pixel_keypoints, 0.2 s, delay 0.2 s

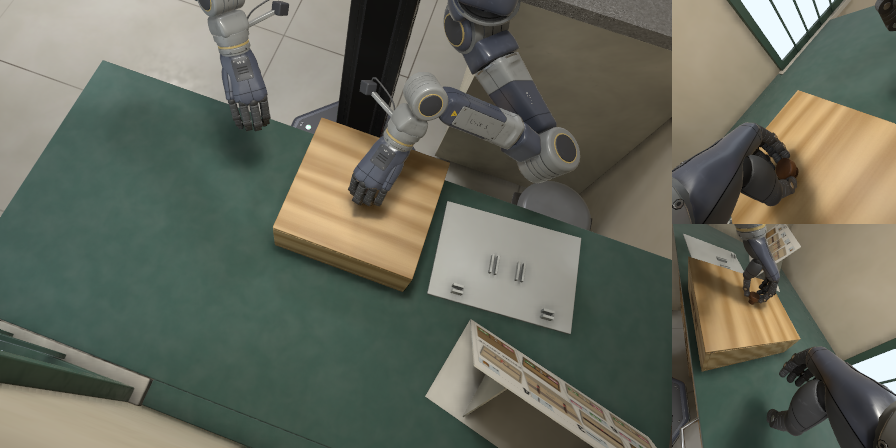R -164 -237 1098, -6 35 93, 34 89 -31, 49, tips 15 15 125, 21 79 126, 4 79 126, -12 79 122, -28 81 110. L 60 -78 1096, -7 36 93, 63 -71 32, 27, tips 14 -27 124, 20 -68 126, 3 -69 125, -13 -62 121, -27 -64 109. Base. Camera 1130, 7 -36 -93

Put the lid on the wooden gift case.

R415274500t500500500i500500500m500500500r500500500l500500500 L536400501539424505517460497t501514499i500487500m501487500r500484500l499481500 B500500500
